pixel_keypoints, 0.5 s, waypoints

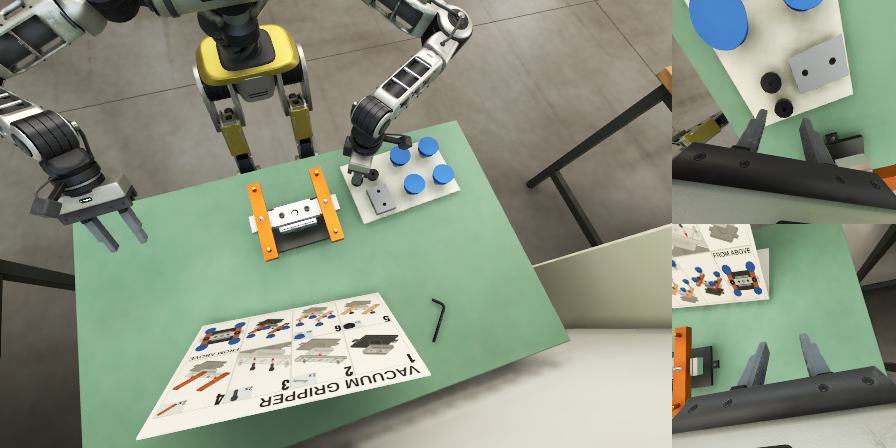R -399 31 583, 16 78 60, -94 31 -14, 43. L 59 -135 777, -4 32 95, -26 91 -32, 46. Base. Camera 762, 4 -33 -94

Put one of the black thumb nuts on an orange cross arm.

R250443500 L525396569517448559523417558 B500500500
